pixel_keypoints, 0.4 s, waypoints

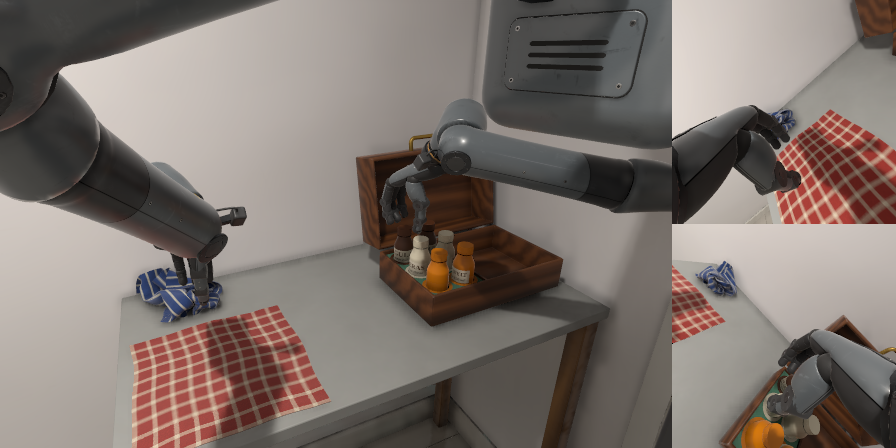R 134 -6 826, 4 92 40, -60 -30 74, 46, tips 17 15 124, 26 78 125, 6 78 125, -15 79 121. L -220 101 700, 5 91 41, 29 38 -88, 46, tips 17 -15 124, 26 -78 125, 6 -78 125, -15 -78 121. Camera 537, -3 -92 -40

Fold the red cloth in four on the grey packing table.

R539416471551515473528499473t500501500i500500501m500500500r500499499 L268517425288640423288605432t500500500i500499500m500500500r500500500
